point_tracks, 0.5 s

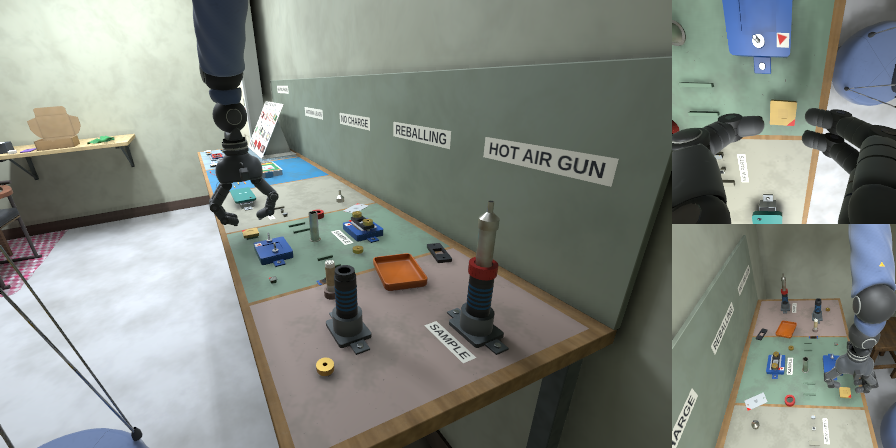R -231 -10 906, 6 92 40, -93 19 -31, 46, tips 0 -35 159, 15 34 160, -15 34 160. Base. Camera 383, -6 -92 -39
0: (239.4, 174.8, 0.859)
1: (259.6, 216.9, 0.916)
2: (234.0, 221.6, 0.896)
3: (0.000, -0.035, 0.159)
4: (0.015, 0.034, 0.160)
5: (-0.015, 0.034, 0.160)
base: (0.000, 0.000, 0.000)

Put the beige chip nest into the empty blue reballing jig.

0: (241.9, 187.4, 0.874)
1: (261.7, 228.1, 0.932)
2: (236.4, 232.9, 0.911)
3: (0.000, -0.036, 0.159)
